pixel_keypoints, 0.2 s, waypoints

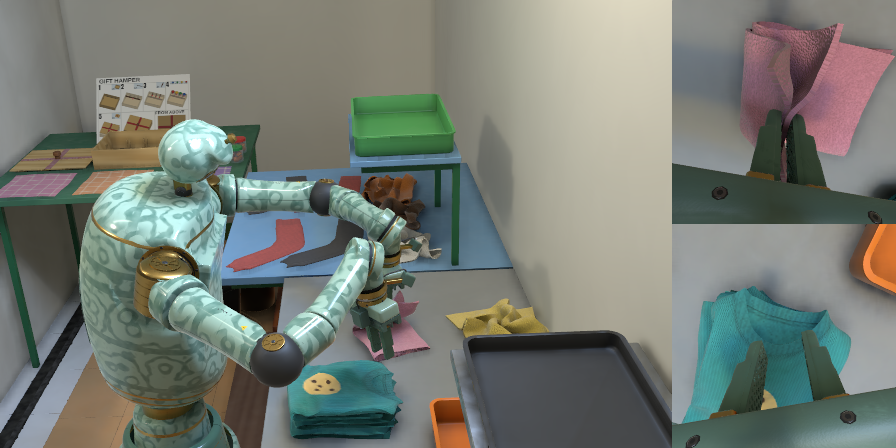R 95 255 1617, 20 89 40, 57 23 -79, 31. L 117 187 1886, 2 85 53, 34 49 -80, 7. Base. Camera 1027, -5 -92 -40

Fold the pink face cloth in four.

R534612495537680496551694494 L554572489556638490550626492 B500500500
